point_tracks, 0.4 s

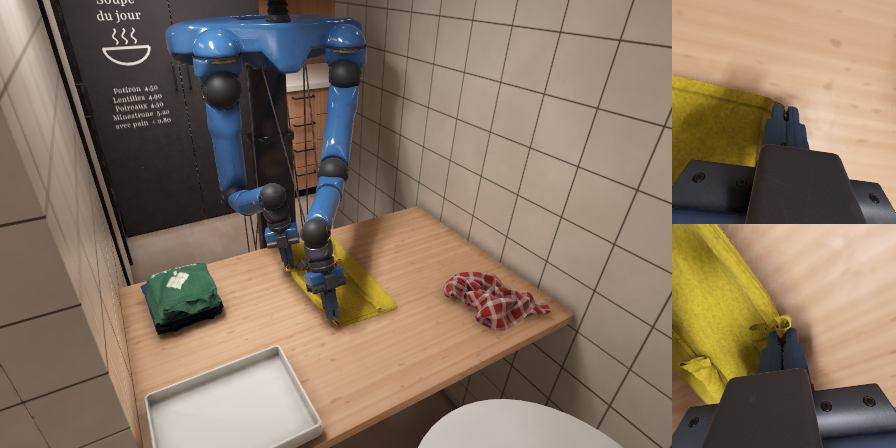R -143 120 1291, 16 89 42, -98 19 -2, 6. L -10 240 1122, 19 97 12, -88 23 -42, 4. Base. Camera 829, 1 -86 -52
0: (279.6, 227.5, 1.241)
1: (292.4, 261.5, 1.291)
2: (284.0, 263.1, 1.291)
10: (322.3, 269.8, 1.107)
11: (327.2, 314.5, 1.117)
12: (335.0, 311.7, 1.127)
base: (0.000, 0.000, 0.000)

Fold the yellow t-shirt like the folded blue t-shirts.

0: (279.7, 224.3, 1.234)
1: (298.9, 254.5, 1.292)
2: (291.0, 257.8, 1.291)
10: (327.9, 264.7, 1.107)
11: (333.3, 309.2, 1.118)
12: (339.9, 306.8, 1.126)
